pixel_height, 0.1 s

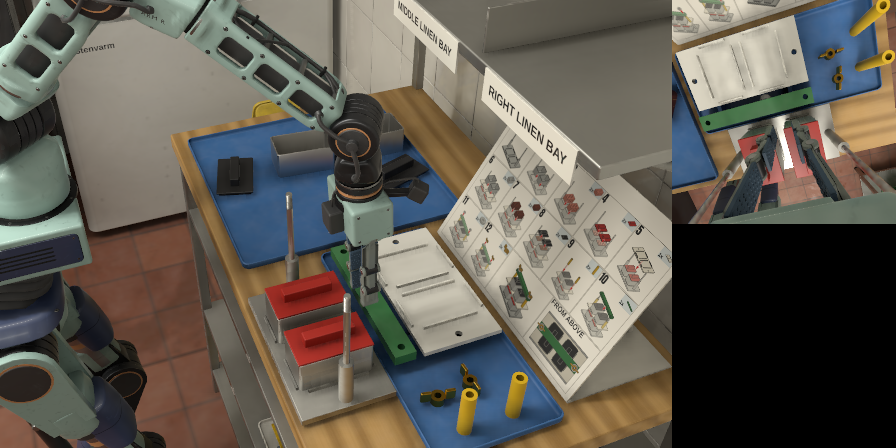R 41 836 873, 5 100 3, 36 0 -93, 28. Base. Camera 970, 0 64 77, 100 0 0

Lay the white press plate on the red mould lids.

R387273120499499502500 B500500500
